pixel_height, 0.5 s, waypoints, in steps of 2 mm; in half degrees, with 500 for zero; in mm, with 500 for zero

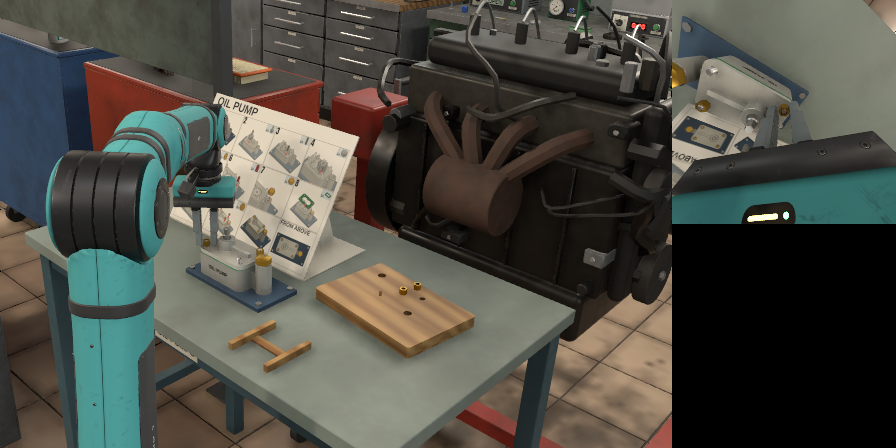R -226 660 1332, 0 100 0, -100 0 -2, 17. Camera 1583, 2 42 91, 100 -4 0

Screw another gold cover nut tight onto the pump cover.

R205237462500358500500
